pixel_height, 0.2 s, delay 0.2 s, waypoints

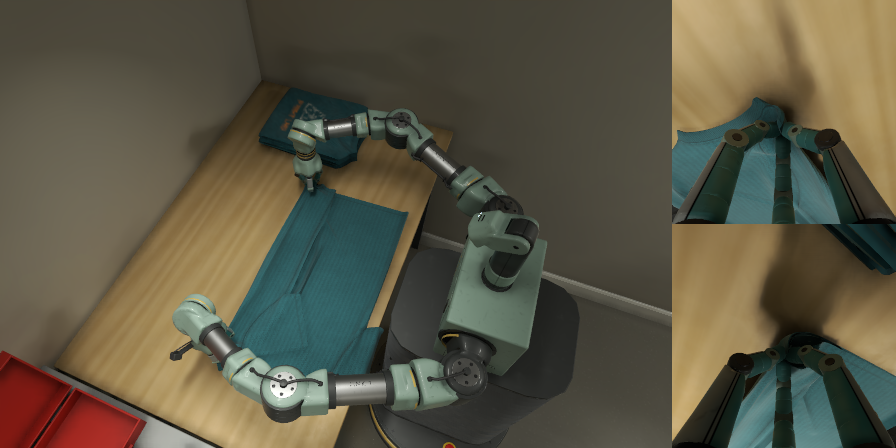R -118 1243 961, 0 100 0, 93 0 -37, 2, tips 0 -5 147, 5 8 145, -11 6 144. L -347 1242 408, 0 100 0, -93 0 37, 1, tips 0 4 146, 7 -8 146, -8 -6 141. Base. Camera 1297, -2 84 54, 100 3 0

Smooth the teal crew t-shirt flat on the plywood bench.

R309183053500500500531t500529478i470477469m530483475 L217348055500500501527t500474481i469523469m521513483 B518500500
